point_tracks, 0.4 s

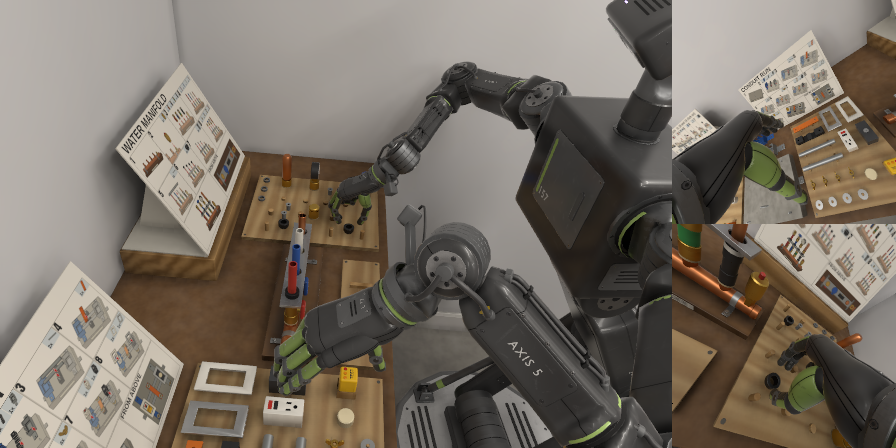R 35 -13 1258, -8 77 64, -99 -15 6, 38, tips 15 20 124, 23 73 126, 6 74 125, -10 40 66, -21 39 59. L -4 175 608, -7 77 64, 99 1 11, 96, tips 15 12 123, 21 -106 124, 4 -106 125, -13 -107 122, -28 -104 102. Base. Camera 1635, 8 -77 -64
0: (353.4, 179.4, 1.182)
1: (359.9, 219.6, 1.256)
2: (337.5, 216.2, 1.260)
3: (0.015, 0.020, 0.124)
4: (0.023, 0.073, 0.126)
5: (0.006, 0.074, 0.125)
6: (-0.010, 0.040, 0.066)
7: (-0.021, 0.039, 0.059)
10: (339.5, 299.1, 0.532)
11: (377.7, 362.6, 0.615)
12: (284.7, 365.1, 0.602)
13: (0.015, 0.012, 0.123)
14: (0.021, -0.106, 0.124)
15: (0.004, -0.106, 0.125)
16: (-0.013, -0.107, 0.122)
17: (-0.028, -0.104, 0.102)
base: (0.000, 0.000, 0.000)

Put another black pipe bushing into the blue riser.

0: (352.9, 187.1, 1.196)
1: (359.0, 226.3, 1.271)
2: (336.8, 222.8, 1.274)
5: (0.006, 0.073, 0.126)
7: (-0.021, 0.040, 0.059)
10: (339.3, 299.2, 0.532)
11: (377.5, 362.6, 0.615)
12: (284.4, 365.0, 0.602)
